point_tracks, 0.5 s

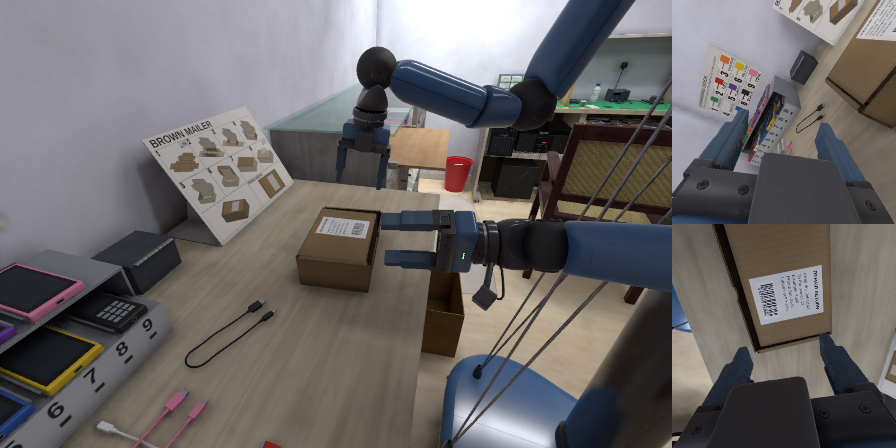R 53 -101 703, -10 84 53, -97 -20 12, 80. L 88 27 504, -97 -2 24, 16 68 71, 80. Base. Camera 1266, -3 -86 -51
0: (367.0, 124.2, 0.639)
1: (380.5, 182.1, 0.696)
2: (336.9, 174.1, 0.709)
10: (469.7, 242.0, 0.476)
11: (390.9, 258.5, 0.540)
12: (388.4, 218.2, 0.469)
base: (0.000, 0.000, 0.000)

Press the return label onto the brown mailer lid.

0: (371.5, 98.8, 0.645)
1: (381.0, 159.0, 0.705)
2: (338.3, 148.8, 0.714)
10: (475.7, 239.8, 0.455)
11: (393.1, 257.2, 0.519)
12: (390.9, 214.8, 0.448)
